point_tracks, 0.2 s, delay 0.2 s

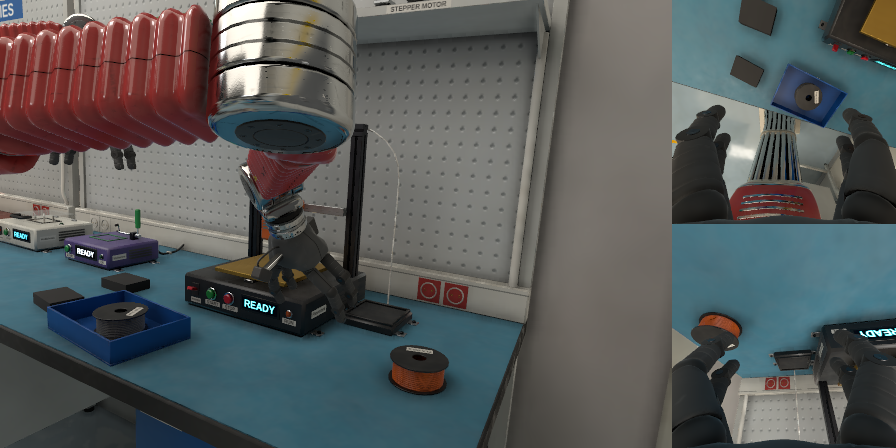R -37 126 753, 23 81 55, -82 -14 55, 112, tips 19 -64 146, 18 64 146, -18 64 147, -18 -64 146. L -489 -127 892, -6 99 15, 98 9 -20, 126, tips 18 74 147, 18 -74 147, -18 -74 147, -18 74 147. Camera 1226, 6 -99 -15
0: (293.4, 242.1, 0.687)
1: (345.7, 306.8, 0.716)
2: (284.0, 288.7, 0.789)
3: (0.019, -0.064, 0.146)
4: (0.018, 0.064, 0.146)
5: (-0.018, 0.064, 0.147)
6: (-0.018, -0.064, 0.146)
10: (90.5, 98.4, 0.874)
11: (123.9, 162.0, 0.878)
12: (61.0, 157.6, 0.907)
13: (0.018, 0.074, 0.147)
14: (0.018, -0.074, 0.147)
15: (-0.018, -0.074, 0.147)
16: (-0.018, 0.074, 0.147)

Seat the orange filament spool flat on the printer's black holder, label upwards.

0: (352.4, 250.4, 0.658)
1: (406.1, 320.3, 0.676)
2: (341.1, 297.9, 0.762)
4: (0.018, 0.065, 0.146)
6: (-0.018, -0.065, 0.146)
10: (90.6, 98.5, 0.874)
11: (124.1, 162.1, 0.878)
12: (61.2, 157.6, 0.907)
